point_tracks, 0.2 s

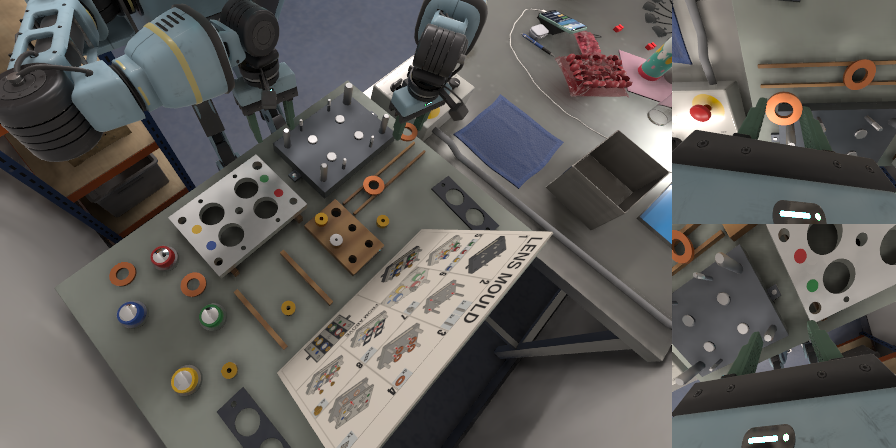R -128 -198 728, 4 55 84, -87 43 -24, 63. L 161 -213 786, -6 39 92, -87 43 -24, 46. Base. Camera 712, 6 -39 -92
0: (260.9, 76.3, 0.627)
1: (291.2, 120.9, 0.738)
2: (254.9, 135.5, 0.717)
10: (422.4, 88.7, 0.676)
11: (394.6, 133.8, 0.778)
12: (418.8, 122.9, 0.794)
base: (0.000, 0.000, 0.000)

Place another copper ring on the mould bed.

0: (236.2, 92.4, 0.605)
1: (270.7, 134.8, 0.718)
2: (232.2, 150.4, 0.697)
10: (402.9, 68.4, 0.652)
11: (378.4, 116.8, 0.756)
12: (400.6, 107.2, 0.770)
